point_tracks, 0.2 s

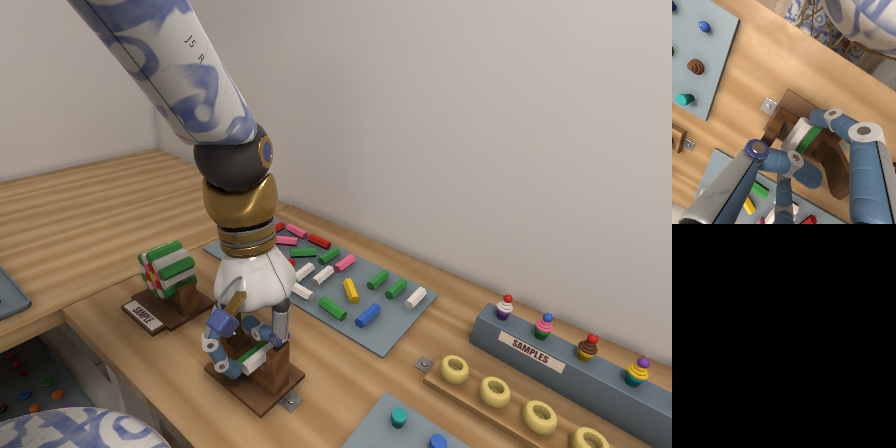R -83 161 476, 7 92 38, -79 -18 59, 58, tips 0 28 102, 36 21 146, -35 20 147. Base. Camera 1252, 7 -87 -48
0: (252.9, 268.7, 0.431)
1: (290.4, 367.1, 0.453)
2: (246.8, 342.9, 0.499)
3: (0.000, 0.028, 0.102)
4: (0.036, 0.021, 0.146)
5: (-0.035, 0.020, 0.147)
base: (0.000, 0.000, 0.000)

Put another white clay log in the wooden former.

0: (251.9, 252.0, 0.424)
1: (290.4, 352.4, 0.447)
2: (245.7, 329.5, 0.492)
5: (-0.036, 0.021, 0.147)
